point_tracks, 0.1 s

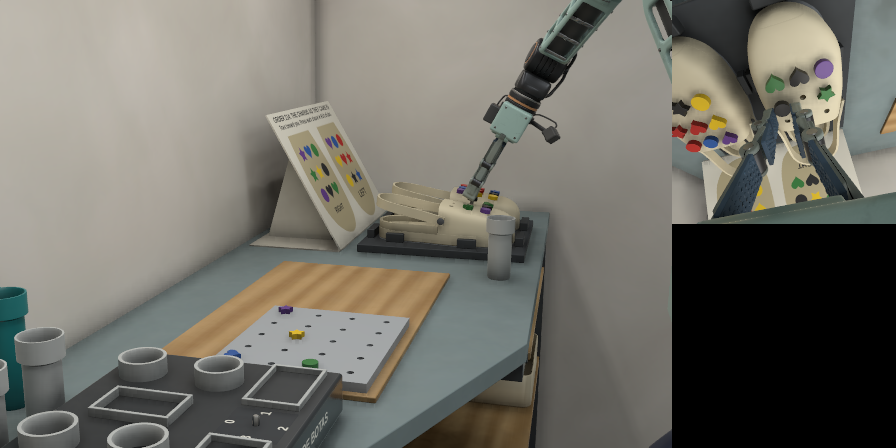R 274 -72 1639, -44 84 32, -28 21 -94, 19. Base. Camera 401, 0 -98 -21
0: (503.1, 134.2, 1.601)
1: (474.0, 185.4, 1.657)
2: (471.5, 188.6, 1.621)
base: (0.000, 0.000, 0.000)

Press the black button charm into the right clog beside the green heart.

0: (502.4, 137.3, 1.603)
1: (473.0, 188.7, 1.654)
2: (471.2, 191.2, 1.627)
